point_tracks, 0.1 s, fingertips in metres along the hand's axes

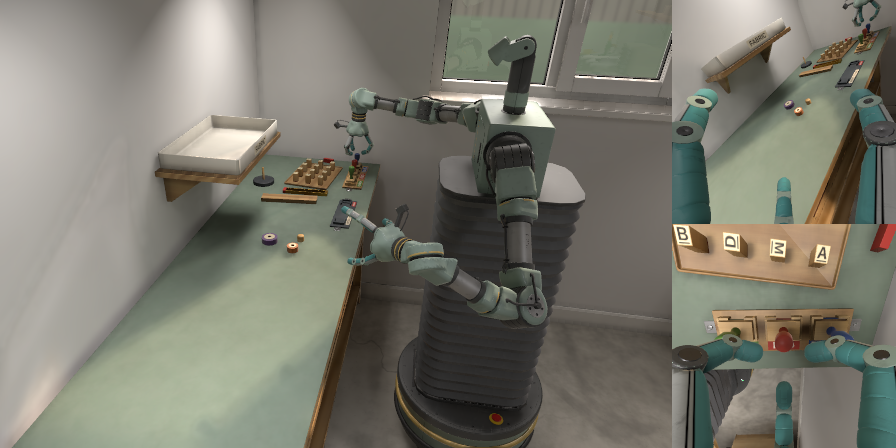R 84 -305 2134, -6 86 51, 65 -35 67, 47, tips 0 -32 133, 27 15 132, -28 16 133. L 67 20 1283, -56 -25 79, 82 -30 49, 142, tips 0 82 147, 71 -41 147, -71 -41 147. Base. Camera 875, 2 -88 -48
0: (356.9, 125.6, 2.074)
1: (349.6, 154.3, 2.112)
2: (359.4, 150.3, 2.157)
3 thumb: (0.000, -0.032, 0.133)
4 index: (0.027, 0.015, 0.132)
5 middle: (-0.028, 0.016, 0.133)
10: (391.0, 243.7, 1.188)
11: (385.1, 221.4, 1.323)
12: (335.4, 240.5, 1.244)
13 thumb: (0.000, 0.082, 0.147)
14 index: (0.071, -0.041, 0.147)
15 middle: (-0.071, -0.041, 0.147)
base: (0.000, 0.000, 0.000)

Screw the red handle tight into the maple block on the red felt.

0: (360.8, 119.4, 2.048)
1: (351.6, 147.8, 2.091)
2: (360.3, 143.4, 2.140)
4 index: (0.028, 0.015, 0.132)
10: (391.1, 243.7, 1.188)
11: (385.2, 221.5, 1.322)
12: (335.4, 240.5, 1.243)
